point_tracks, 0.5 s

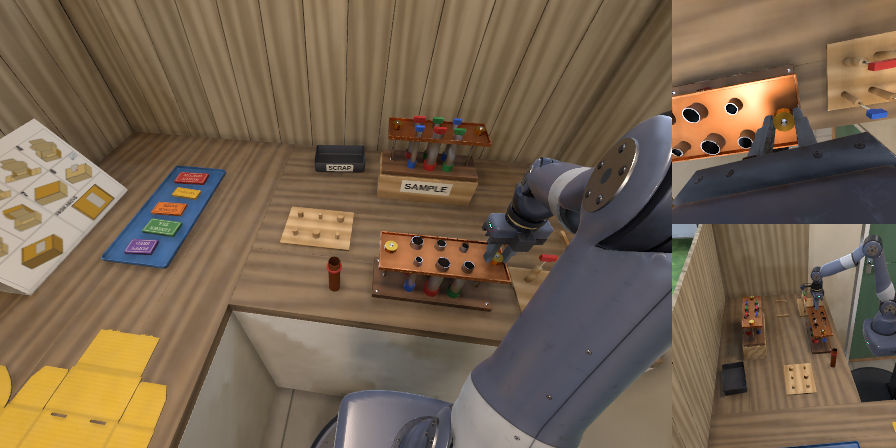R 369 74 671, 0 67 75, 100 1 -1, 28. Base. Camera 702, 0 -67 -75
0: (520.7, 220.3, 0.581)
1: (485.3, 255.3, 0.671)
2: (506.5, 255.6, 0.671)
base: (0.000, 0.000, 0.000)

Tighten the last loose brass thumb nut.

0: (521.0, 220.6, 0.580)
1: (483.1, 255.3, 0.671)
2: (509.0, 256.2, 0.669)
